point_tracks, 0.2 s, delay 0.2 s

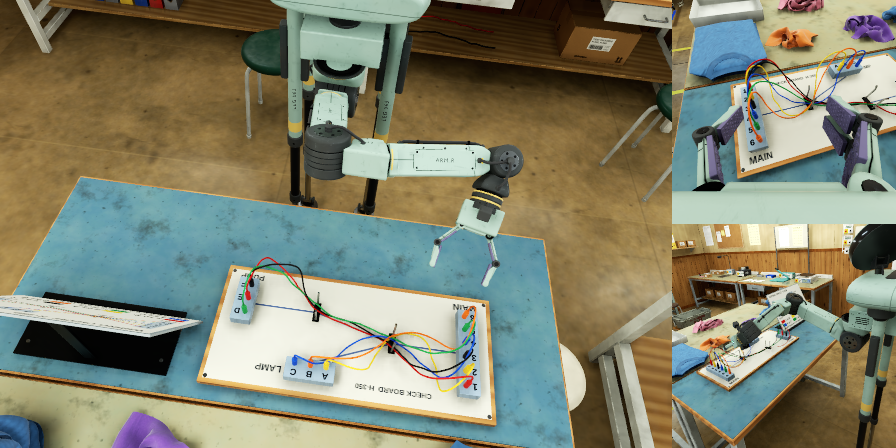R 256 101 1005, -35 94 2, -92 -35 19, 100. Base. Camera 1860, 5 -57 -82
0: (478.4, 217.5, 1.003)
1: (485.8, 281.9, 0.994)
2: (430.4, 260.8, 1.017)
base: (0.000, 0.000, 0.000)

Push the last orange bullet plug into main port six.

done
